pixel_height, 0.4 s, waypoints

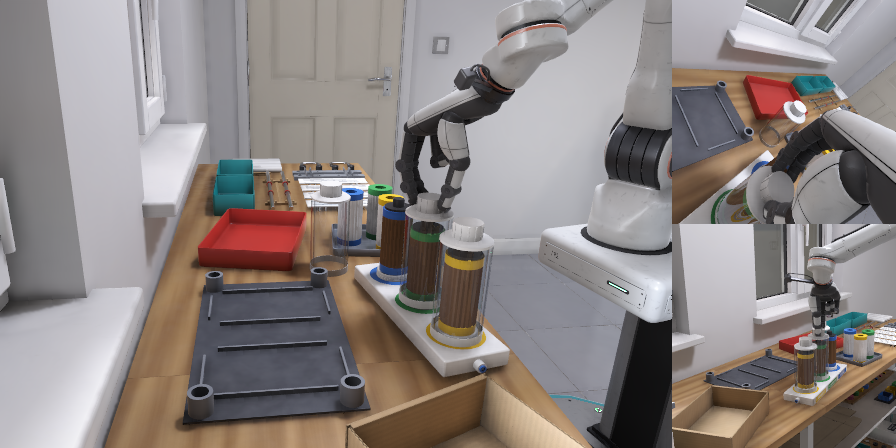R 165 257 879, 1 100 1, -63 0 78, 34, tips 22 38 176, 34 93 178, 9 93 178, -14 59 80, -31 59 73. Base. Camera 484, 1 33 94, 100 -3 0

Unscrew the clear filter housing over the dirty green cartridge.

R430195226499422501485t501534489i498483495m500484494r500503499l501500500 B500500500
